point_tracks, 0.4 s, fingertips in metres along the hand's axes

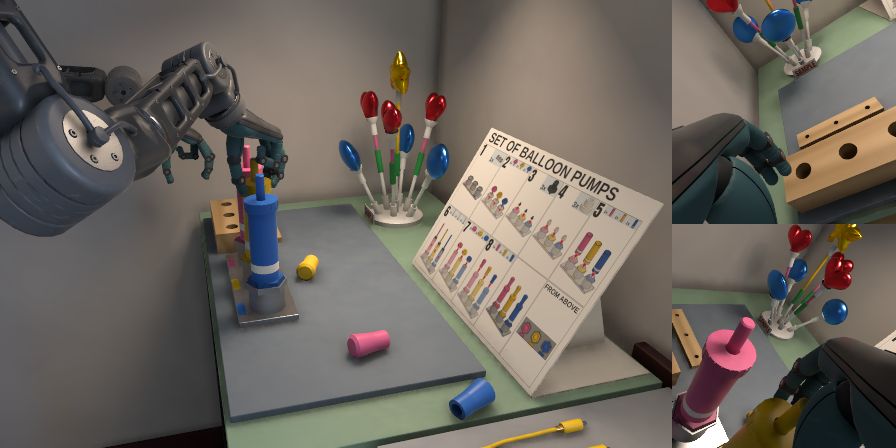R -134 -70 987, 2 91 41, 68 -31 67, 44, tips 12 16 124, 25 76 125, 6 75 126, -10 43 56. L -322 -107 1280, 1 93 38, -90 17 -40, 61, tips 15 -9 125, 23 -84 126, 6 -85 126, -10 -40 66. Base. Camera 1285, -1 -92 -38
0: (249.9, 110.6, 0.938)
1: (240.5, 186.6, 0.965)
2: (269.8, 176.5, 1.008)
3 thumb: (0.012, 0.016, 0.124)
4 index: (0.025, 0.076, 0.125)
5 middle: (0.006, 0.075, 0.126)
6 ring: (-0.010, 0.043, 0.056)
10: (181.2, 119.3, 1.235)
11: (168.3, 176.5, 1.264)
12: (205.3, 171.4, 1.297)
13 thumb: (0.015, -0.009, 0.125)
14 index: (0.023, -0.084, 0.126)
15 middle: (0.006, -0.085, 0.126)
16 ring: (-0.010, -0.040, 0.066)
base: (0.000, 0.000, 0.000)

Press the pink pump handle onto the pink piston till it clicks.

0: (249.7, 110.5, 0.939)
1: (243.1, 184.8, 0.973)
2: (267.8, 177.9, 1.002)
3 thumb: (0.020, 0.037, 0.120)
4 index: (0.023, 0.066, 0.123)
5 middle: (0.006, 0.066, 0.122)
6 ring: (-0.010, 0.042, 0.056)
10: (181.3, 119.2, 1.235)
11: (168.3, 176.5, 1.264)
12: (205.4, 171.3, 1.297)
13 thumb: (0.015, -0.008, 0.125)
14 index: (0.023, -0.085, 0.126)
15 middle: (0.006, -0.084, 0.126)
